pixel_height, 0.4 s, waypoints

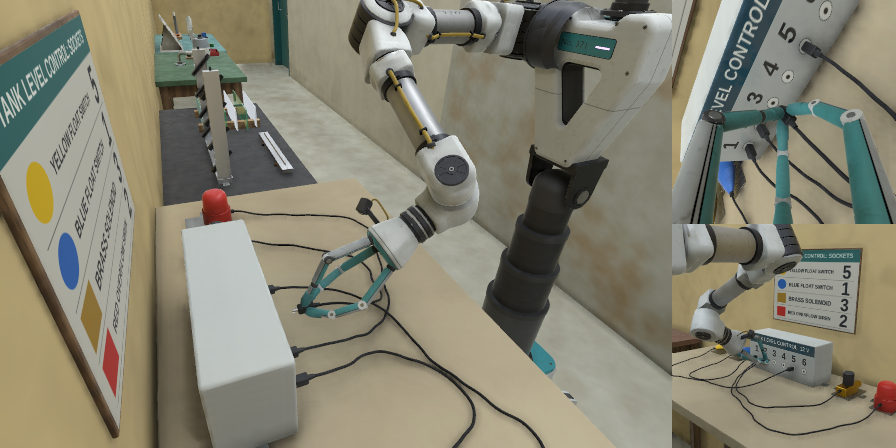R -32 458 479, -79 54 -30, 50 84 19, 7, tips 0 -6 198, 11 4 199, -10 4 200. Base. Camera 535, 1 53 85, 100 -3 0

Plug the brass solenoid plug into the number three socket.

R293321059499499501493t500510496i482492493m519491492 B500500500
